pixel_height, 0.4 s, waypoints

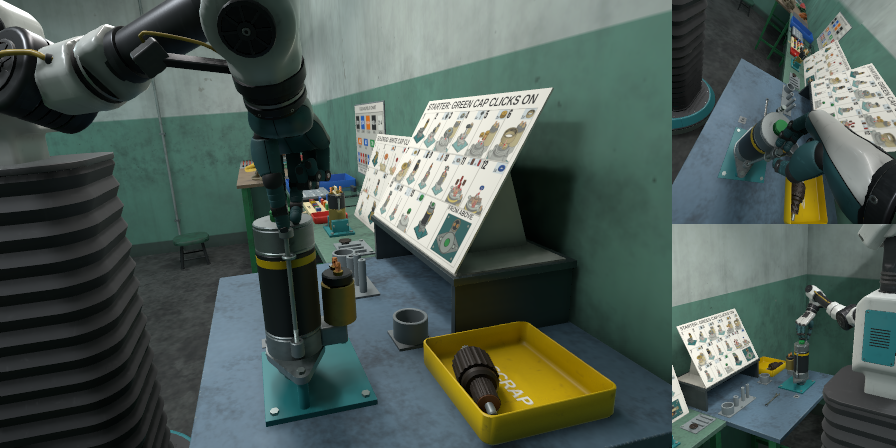R -66 109 466, 0 100 0, 8 0 100, 16, tips 15 31 124, 23 62 125, 6 63 125, -10 40 66, -21 39 60. Base. Camera 361, -2 25 97, 100 7 0

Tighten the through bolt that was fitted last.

R284215252500500500494t500505500i500496500m500495500r500500500l500501499 B500500500
